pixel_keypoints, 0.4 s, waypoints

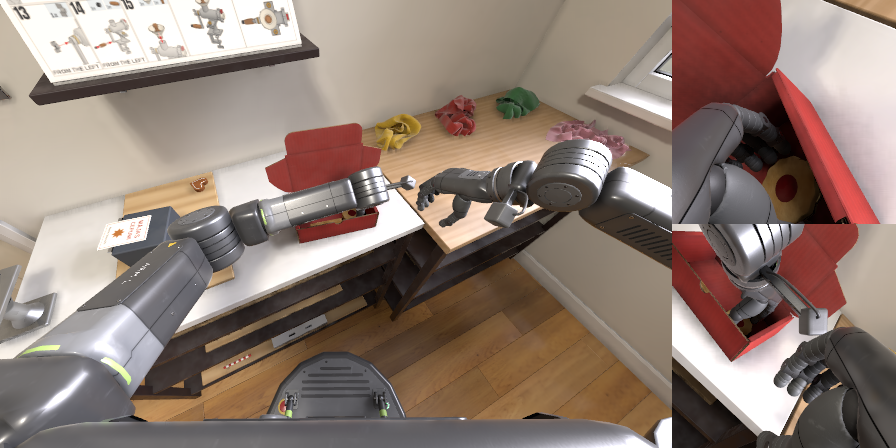R 210 -23 502, -7 53 85, -62 -69 38, 40, tips 15 20 125, 21 74 126, 4 74 126, -12 75 122, -27 77 109. L 50 -36 672, 0 60 80, 26 77 -58, 60, tips 15 -9 124, 21 -84 125, 4 -84 125, -13 -83 121, -27 -86 109. Base. Camera 537, 0 -60 -80

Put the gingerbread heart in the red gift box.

R625423500607496500586469500t500500500i500500500m500500500r500500500l499500500 L519435499520495503512467496t500500500i500500500m500500500r500499500l500498500 B500500500
